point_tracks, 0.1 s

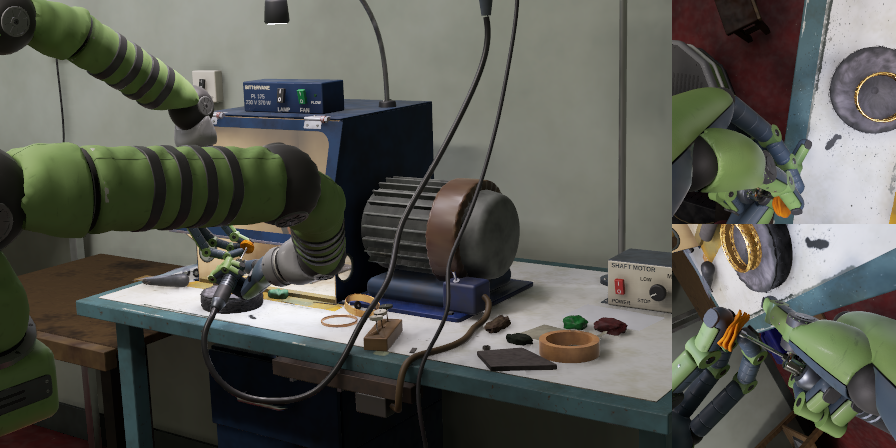R -238 62 1903, -95 -26 19, -7 75 66, 0, tips 73 112 91, 22 34 57, 5 35 55. L -162 33 1952, 71 69 13, 70 -71 -6, 1, tips 15 -35 146, 23 -47 143, 6 -56 144. Camera 565, -4 -98 -20
0: (260.7, 278.4, 1.881)
1: (194.6, 255.4, 1.897)
2: (194.7, 263.9, 1.910)
3: (0.073, 0.112, 0.091)
4: (0.022, 0.034, 0.057)
5: (0.005, 0.035, 0.055)
10: (192.0, 194.1, 1.936)
11: (246.5, 237.4, 1.952)
12: (238.1, 246.0, 1.953)
13: (0.015, -0.035, 0.146)
14: (0.023, -0.047, 0.143)
15: (0.006, -0.056, 0.144)

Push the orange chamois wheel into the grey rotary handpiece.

0: (260.2, 279.5, 1.880)
1: (194.2, 256.2, 1.896)
2: (194.3, 264.8, 1.909)
4: (0.022, 0.042, 0.056)
5: (0.005, 0.037, 0.053)
10: (192.4, 191.4, 1.940)
11: (246.6, 234.8, 1.956)
12: (238.6, 242.9, 1.957)
13: (0.015, -0.038, 0.146)
14: (0.022, -0.045, 0.142)
15: (0.006, -0.053, 0.143)
